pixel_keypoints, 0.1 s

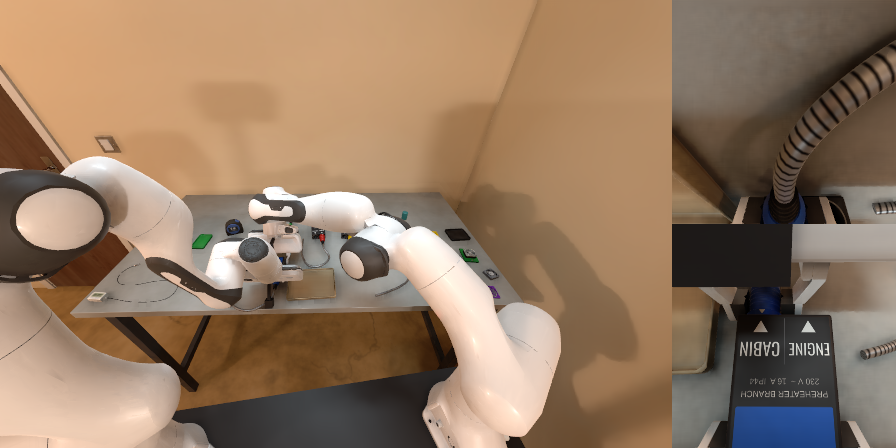R -233 146 894, 3 100 9, -100 3 -3, 60. L -215 200 821, -2 48 88, -100 3 -4, 25. Camera 1528, 0 -79 -61

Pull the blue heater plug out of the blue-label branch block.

R441504508451548512434549512 L432572483438587485443587484
